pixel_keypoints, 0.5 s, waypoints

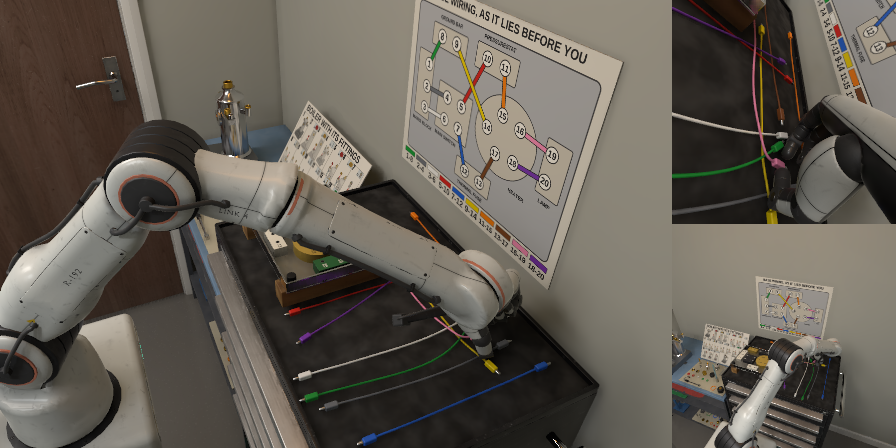R 263 201 961, 34 76 56, 13 -62 77, 4, tips 24 48 154, 25 86 156, 9 62 105, -14 58 94, -30 55 85. Base. Camera 740, 0 -80 -60

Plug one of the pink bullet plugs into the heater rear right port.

R621600503637679501635659505t502499501i500500501m500500500r499500500l501500500 B500500500
